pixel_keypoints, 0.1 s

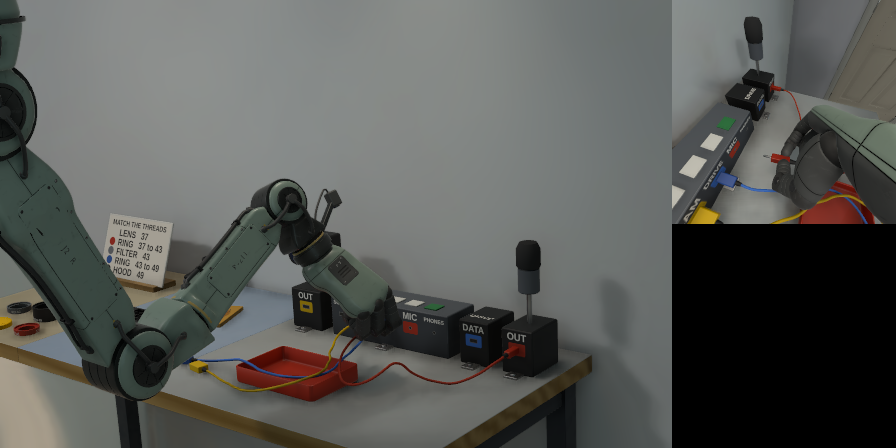R 60 170 1797, 19 74 65, 73 33 -60, 0, tips 22 42 129, 25 67 131, 8 55 75, -14 52 67. Base. Camera 649, -6 -97 -23

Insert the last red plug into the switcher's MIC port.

R533592514543665513553673512t502515493i503485491m500500501r500500501 B500500500
